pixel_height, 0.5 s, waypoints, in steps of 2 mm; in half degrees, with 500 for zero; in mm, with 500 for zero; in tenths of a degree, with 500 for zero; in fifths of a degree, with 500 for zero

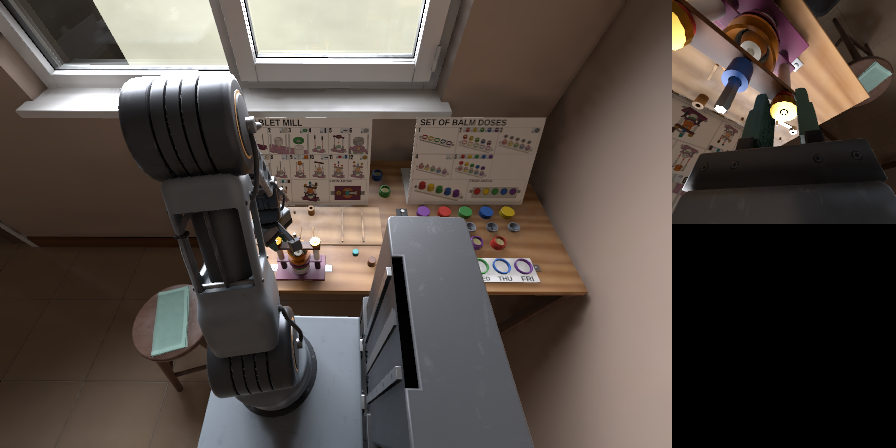R -161 651 413, 0 100 0, -59 0 -81, 27. Base. Head -89 54. Camera 1547, 0 81 58, 100 0 0

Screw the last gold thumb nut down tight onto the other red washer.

R275239448500559500515 B500500500
